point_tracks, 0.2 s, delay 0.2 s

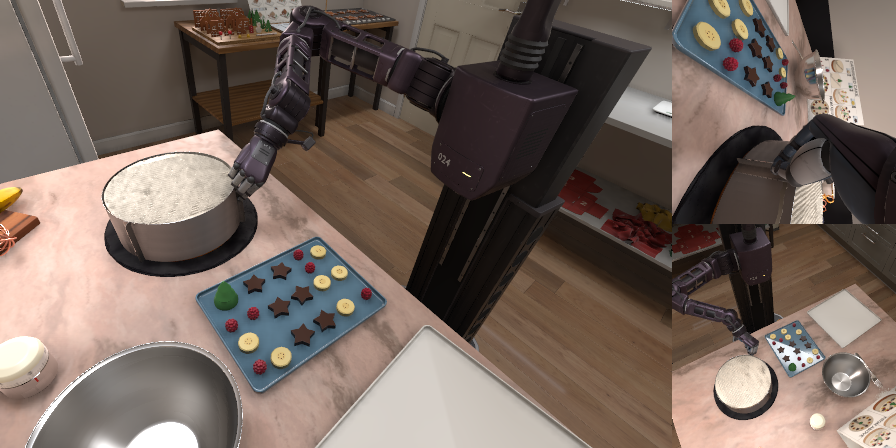R -186 -57 702, -61 59 52, 0 66 -75, 0, tips 13 35 104, 14 43 105, 5 38 53, -8 36 47, -18 35 42. Base. Camera 527, 11 -75 -66
0: (272.2, 151.7, 0.639)
1: (241.4, 191.1, 0.710)
2: (239.3, 197.2, 0.695)
3: (0.013, 0.035, 0.104)
4: (0.014, 0.043, 0.105)
5: (0.005, 0.038, 0.053)
6: (-0.008, 0.036, 0.047)
7: (-0.018, 0.035, 0.042)
base: (0.000, 0.000, 0.000)

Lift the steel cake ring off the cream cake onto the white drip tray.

0: (270.8, 149.9, 0.637)
1: (240.0, 189.5, 0.707)
2: (237.9, 195.8, 0.692)
3: (0.016, 0.068, 0.083)
4: (0.022, 0.007, 0.079)
5: (0.005, 0.037, 0.053)
6: (-0.009, 0.036, 0.047)
7: (-0.018, 0.034, 0.043)
